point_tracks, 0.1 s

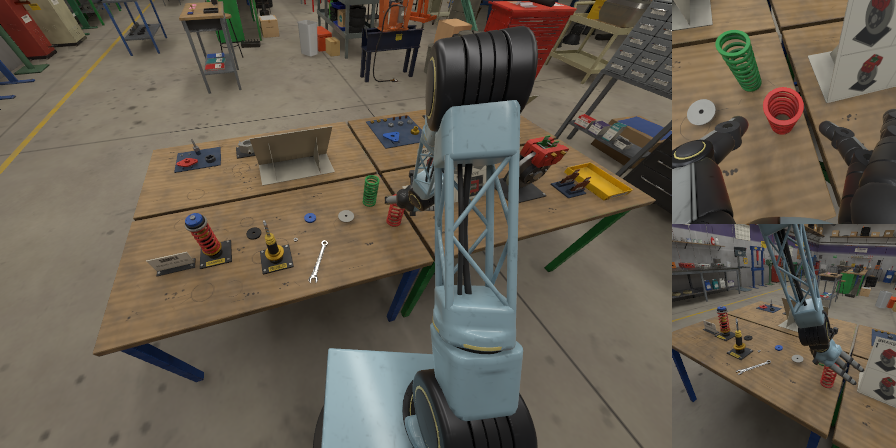R 283 -95 1068, 0 -1 100, 100 1 0, 98, tips 0 -61 176, 30 124 157, 0 60 178, -30 125 157. Camera 935, 0 -65 -76
0: (410.5, 197.8, 0.948)
1: (388.1, 200.4, 1.068)
2: (416.1, 200.6, 1.068)
3: (0.000, -0.061, 0.176)
4: (0.030, 0.124, 0.157)
5: (0.000, 0.060, 0.178)
6: (-0.030, 0.125, 0.157)

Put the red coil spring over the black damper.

0: (409.8, 198.2, 0.954)
1: (388.1, 200.7, 1.075)
2: (415.1, 200.9, 1.074)
3: (0.000, -0.058, 0.176)
4: (0.030, 0.125, 0.157)
5: (0.000, 0.058, 0.178)
6: (-0.030, 0.124, 0.157)
